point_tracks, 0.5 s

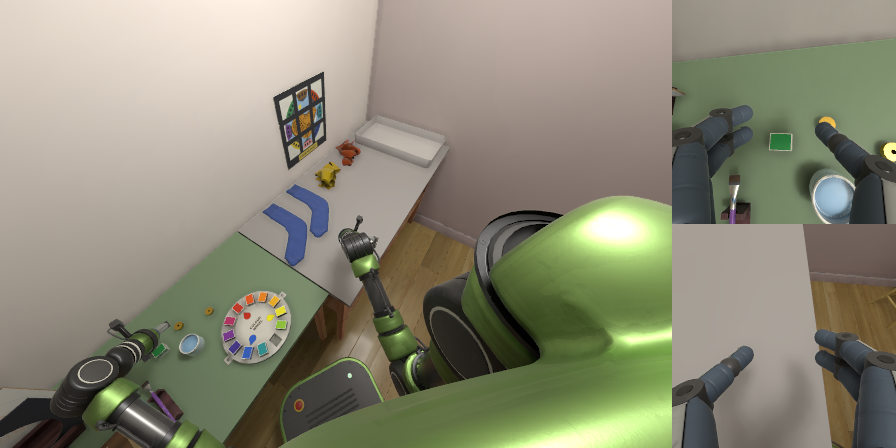R 111 55 882, 49 3 87, 83 29 -47, 60, tips 0 -39 146, 12 38 147, -12 38 147. L -559 336 654, -54 26 80, 64 -49 59, 60, tips 0 40 146, 12 -38 147, -12 -38 147. Base. Camera 1610, 0 -61 -79
0: (350.3, 237.8, 0.777)
1: (354.5, 233.7, 0.901)
2: (372.5, 240.2, 0.863)
3: (0.000, -0.039, 0.146)
4: (0.012, 0.038, 0.147)
5: (-0.012, 0.038, 0.147)
10: (136.9, 345.1, 0.558)
11: (158.9, 327.6, 0.678)
12: (127.3, 349.5, 0.630)
13: (0.000, 0.040, 0.146)
14: (0.012, -0.038, 0.147)
15: (-0.012, -0.038, 0.147)
base: (0.000, 0.000, 0.000)

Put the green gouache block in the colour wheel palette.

0: (350.2, 237.7, 0.778)
1: (354.4, 233.6, 0.901)
2: (372.4, 240.1, 0.864)
4: (0.012, 0.037, 0.146)
10: (148.0, 354.2, 0.592)
11: (166.3, 336.2, 0.711)
12: (136.9, 358.0, 0.662)
13: (0.000, 0.039, 0.146)
15: (-0.012, -0.038, 0.146)
